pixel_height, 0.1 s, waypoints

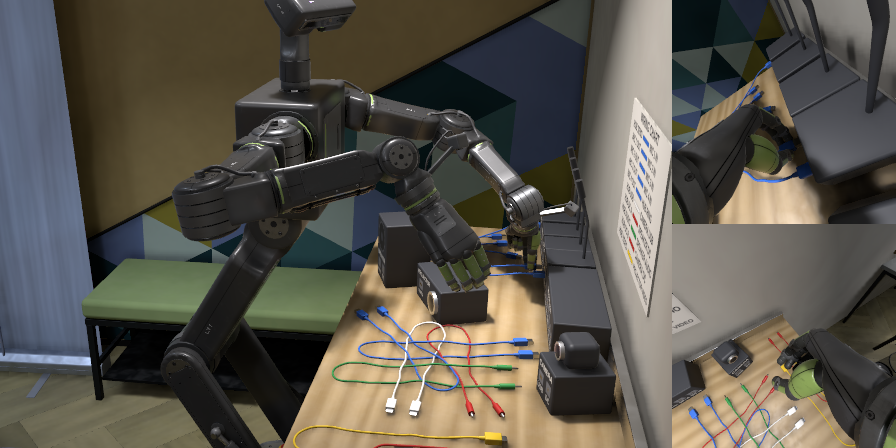R 218 505 1148, 38 84 39, 42 22 -88, 19, tips 15 30 125, 21 64 125, 4 64 125, -12 65 122, -27 67 109. L 468 746 1730, 11 99 1, -16 3 -99, 9, tips 14 -35 124, 23 -59 125, 6 -59 125, -10 -43 56, -22 -42 51. Base. Camera 794, 0 35 94, 100 0 0

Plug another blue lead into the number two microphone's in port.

R472268290500500500501t500500500i500500500m500500500r500501500l500500500 L532263049500500500491t510451467i496527486m499528482r500500500l500500500 B500500500
